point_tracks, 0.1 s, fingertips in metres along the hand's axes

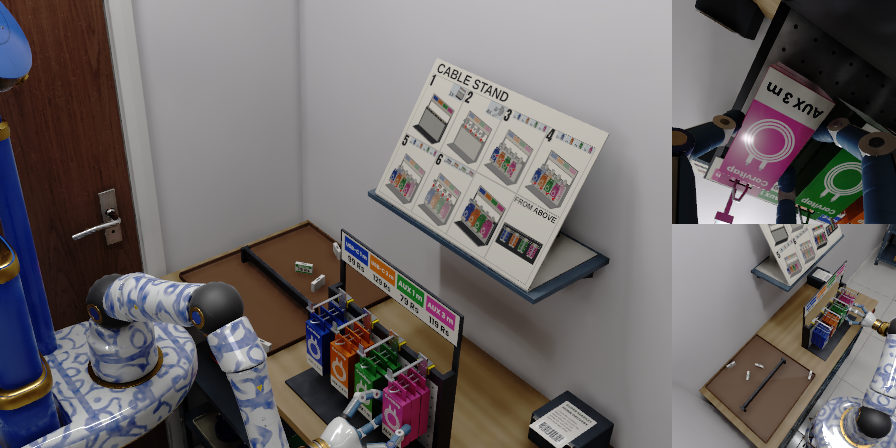R 100 369 1602, 80 -35 49, -60 -44 67, 62, tips 0 -48 147, 27 20 145, -29 20 145. Base. Camera 1290, 0 -84 -54
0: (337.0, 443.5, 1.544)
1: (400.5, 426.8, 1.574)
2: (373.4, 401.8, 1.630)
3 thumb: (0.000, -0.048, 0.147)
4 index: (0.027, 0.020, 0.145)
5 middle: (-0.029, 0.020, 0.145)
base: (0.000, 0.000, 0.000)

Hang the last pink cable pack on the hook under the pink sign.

0: (336.6, 443.7, 1.542)
1: (399.7, 426.6, 1.574)
2: (373.4, 402.2, 1.628)
